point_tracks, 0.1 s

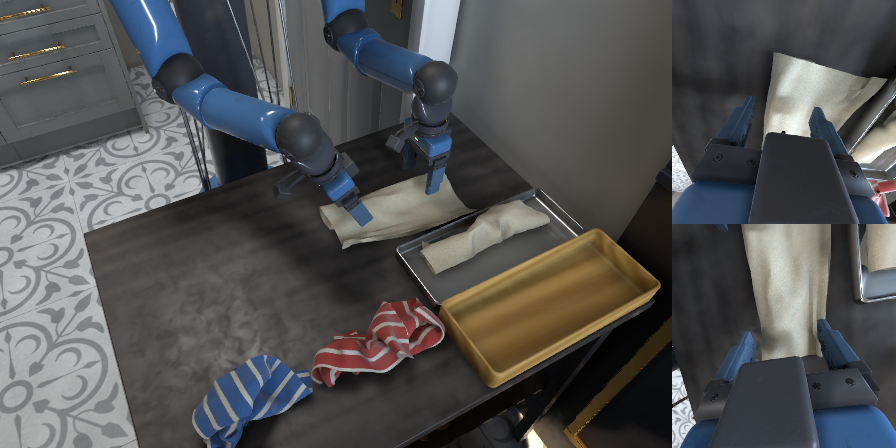R 31 -43 1000, 40 43 81, 47 67 -58, 86. L 176 -102 1076, 1 65 76, 46 67 -58, 76. Base. Camera 790, -1 -65 -76
0: (325.5, 169.1, 0.903)
1: (338.1, 183.8, 1.031)
2: (364.7, 219.2, 0.969)
10: (427.0, 128.4, 0.985)
11: (432.8, 188.5, 1.048)
12: (407.2, 160.2, 1.104)
base: (0.000, 0.000, 0.000)

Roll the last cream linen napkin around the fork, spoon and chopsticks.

0: (339.5, 164.9, 0.925)
1: (349.7, 180.7, 1.053)
2: (376.4, 214.8, 0.991)
10: (426.4, 130.6, 0.990)
11: (432.3, 190.3, 1.053)
12: (406.8, 162.0, 1.109)
